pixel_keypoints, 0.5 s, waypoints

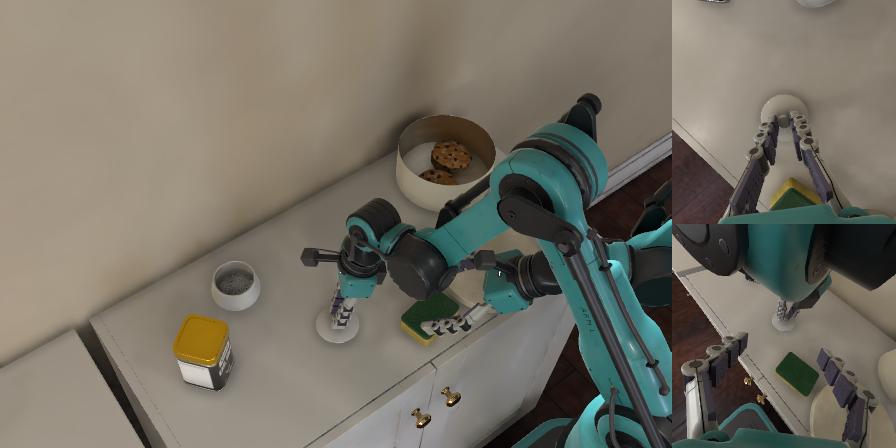R 160 120 1248, -74 24 63, 25 -76 59, 100. L 5 159 1371, -20 61 76, -10 -79 61, 18. Camera 2045, 0 -61 -79

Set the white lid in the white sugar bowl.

R662588500591656500604565500 L512553479496602478498624482
